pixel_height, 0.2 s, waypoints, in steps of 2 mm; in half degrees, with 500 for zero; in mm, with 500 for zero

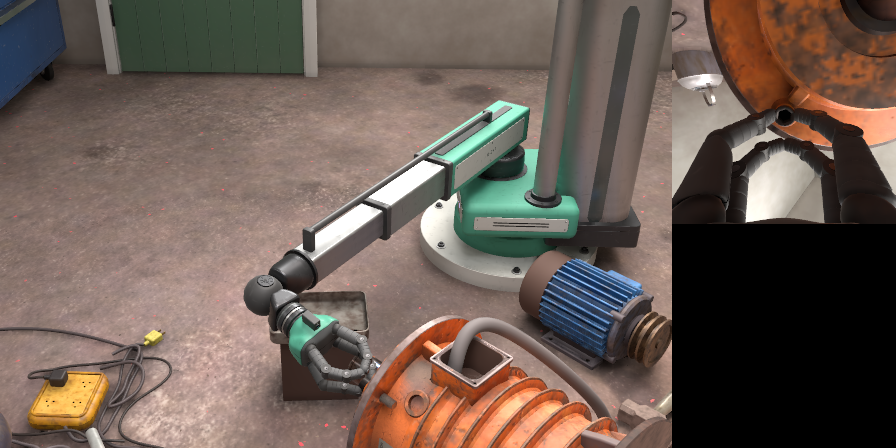R 35 884 993, 70 17 -70, 72 -19 67, 16, tips 19 -14 146, 18 17 146, -18 5 141, -18 -5 141. Camera 1184, 0 51 86, 100 1 0

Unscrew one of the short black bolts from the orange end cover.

R361377150500500500503t500498500i500502500m500502500r500498500
